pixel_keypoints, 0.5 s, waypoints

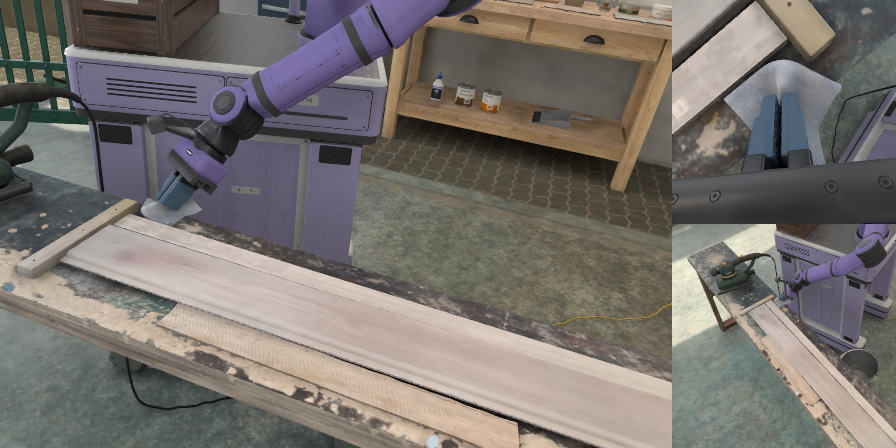R -286 -43 970, -62 78 4, -60 -51 62, 3. Camera 1285, 9 -86 -50

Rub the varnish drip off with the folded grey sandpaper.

R380372488336454499334446497
